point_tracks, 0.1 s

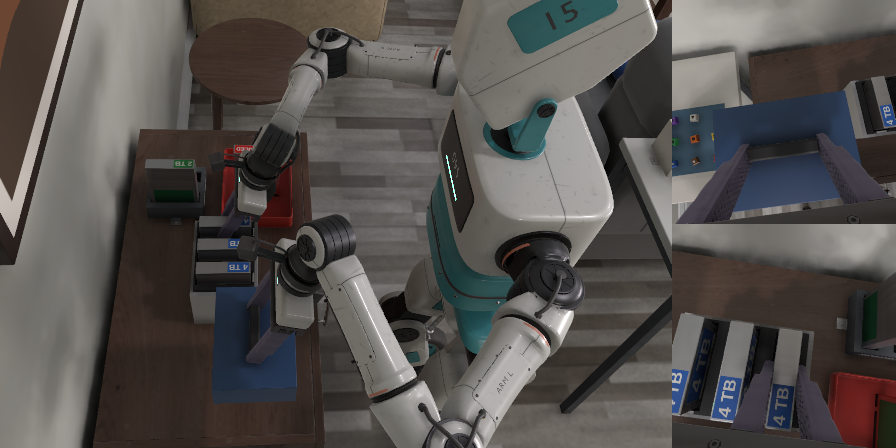R -222 6 1298, -45 55 71, -7 -81 58, 26. L -125 166 1012, -43 56 71, -7 -81 59, 79. Base. Camera 1206, 9 -59 -80
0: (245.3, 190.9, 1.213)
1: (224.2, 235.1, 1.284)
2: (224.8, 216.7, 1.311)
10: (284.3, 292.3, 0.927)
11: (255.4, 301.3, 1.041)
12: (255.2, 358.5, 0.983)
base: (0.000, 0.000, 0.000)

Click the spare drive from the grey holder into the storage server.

0: (245.4, 198.6, 1.232)
1: (225.5, 236.6, 1.311)
2: (225.7, 228.6, 1.323)
10: (283.3, 292.5, 0.927)
11: (254.6, 304.1, 1.039)
12: (254.3, 355.5, 0.986)
